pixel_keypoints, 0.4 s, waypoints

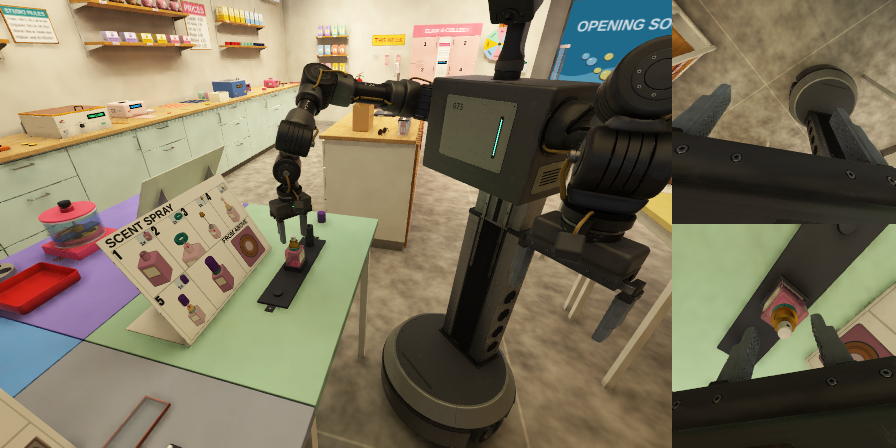R -126 33 896, 1 87 50, -81 30 -51, 58. L 317 112 437, 1 87 49, -45 -44 78, 110. Base. Camera 592, -1 -87 -49

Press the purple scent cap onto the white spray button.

R460439547 L749508500
